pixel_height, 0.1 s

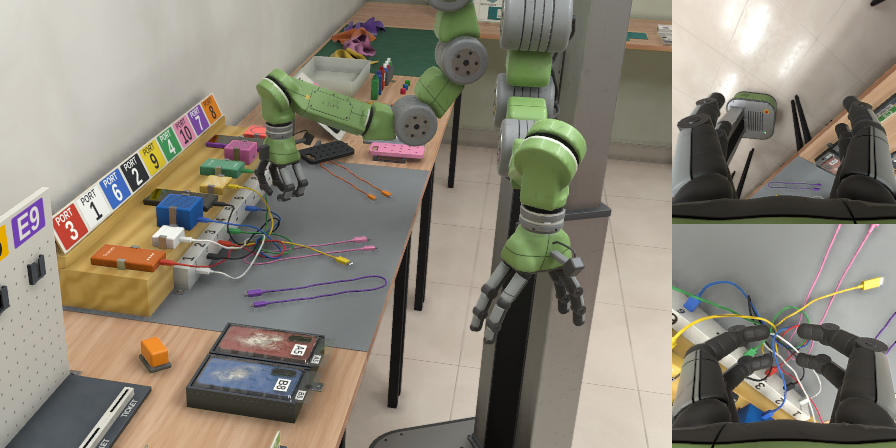R -104 772 1882, 3 100 4, 64 1 -77, 26, tips 18 -21 131, 18 21 131, -18 21 131, -18 -21 131. L 293 638 1112, 0 100 0, -93 0 -38, 126, tips 18 74 147, 18 -74 147, -18 -74 147, -18 74 147. Base. Camera 893, 1 41 91, 100 -3 0

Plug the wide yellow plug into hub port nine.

R286203115498466501499t500500500i500500500m500500500r500500500 L528319255500500500500 B500500500
